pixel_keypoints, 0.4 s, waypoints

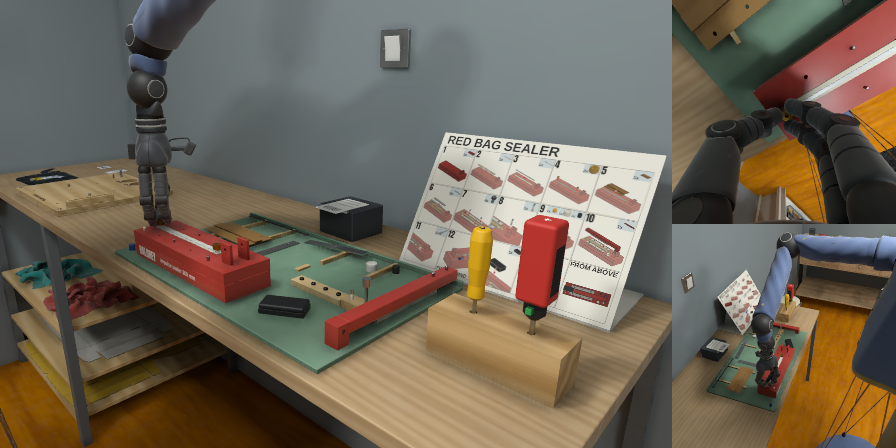R -381 -21 1087, 0 96 30, 16 29 -94, 1, tips 0 -13 177, 15 9 177, -15 11 179. Camera 406, 0 -95 -30

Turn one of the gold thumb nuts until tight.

R320403499328484495323486503t500504498i500499500m500496498
